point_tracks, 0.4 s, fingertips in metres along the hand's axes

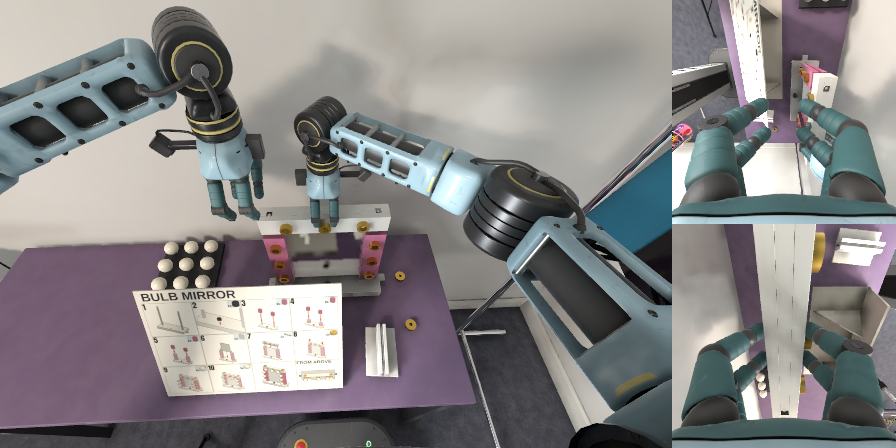R -25 -24 637, 0 62 78, 5 78 -62, 33, tips 18 -24 130, 19 25 131, -19 25 131, -19 -24 130. L -146 -35 463, -1 62 79, -3 -79 62, 30, tips 18 23 131, 19 -23 131, -19 -23 130, -19 23 131. Base. Head -2 52. Camera 1545, 0 -61 -79
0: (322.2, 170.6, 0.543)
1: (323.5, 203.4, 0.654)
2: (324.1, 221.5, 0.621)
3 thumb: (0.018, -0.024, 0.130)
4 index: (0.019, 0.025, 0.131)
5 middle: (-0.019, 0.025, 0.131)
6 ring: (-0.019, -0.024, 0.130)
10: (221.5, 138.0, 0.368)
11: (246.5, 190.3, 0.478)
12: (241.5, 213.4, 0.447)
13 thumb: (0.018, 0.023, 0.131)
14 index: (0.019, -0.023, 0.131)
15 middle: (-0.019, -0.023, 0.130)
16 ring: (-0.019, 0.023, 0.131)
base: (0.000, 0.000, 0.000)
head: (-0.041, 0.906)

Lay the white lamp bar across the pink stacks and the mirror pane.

0: (322.6, 177.3, 0.557)
1: (324.1, 210.7, 0.662)
2: (324.5, 223.6, 0.639)
3 thumb: (0.019, 0.004, 0.118)
4 index: (0.019, -0.020, 0.104)
5 middle: (-0.019, -0.020, 0.104)
6 ring: (-0.019, 0.019, 0.105)
10: (221.8, 138.0, 0.368)
11: (246.7, 190.3, 0.478)
12: (241.6, 213.4, 0.447)
14 index: (0.019, -0.024, 0.131)
